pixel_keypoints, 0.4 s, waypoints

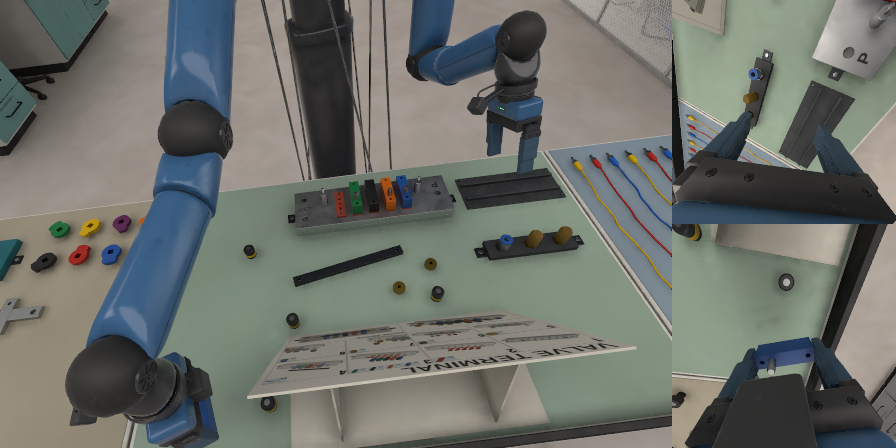R -206 283 519, 7 59 80, 42 71 -56, 76. L 355 -137 701, 19 81 55, -22 -51 83, 88. Base. Camera 659, -7 -59 -80

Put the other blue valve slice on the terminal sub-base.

R281724296331711339340807336 L696233369 B500500500
